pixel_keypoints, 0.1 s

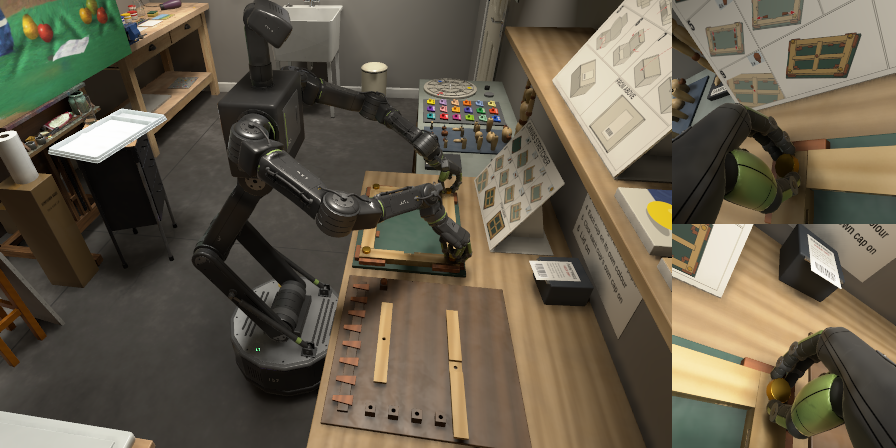R 347 94 1292, 3 79 62, 91 24 -35, 19, tips 15 31 124, 25 65 126, 6 65 125, -10 40 59, -21 40 54. L 402 -123 1568, 2 78 62, -94 23 -25, 19, tips 16 -34 123, 23 -67 125, 6 -69 125, -10 -40 59, -21 -39 54. Base. Camera 926, -3 -79 -61

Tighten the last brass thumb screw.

R621497501612542501618548500t503519493i497488496m500491497r500501498l500501499 L614404501606447505612448497t501484495i499510498m500510497r500499498l500499499 B500500500
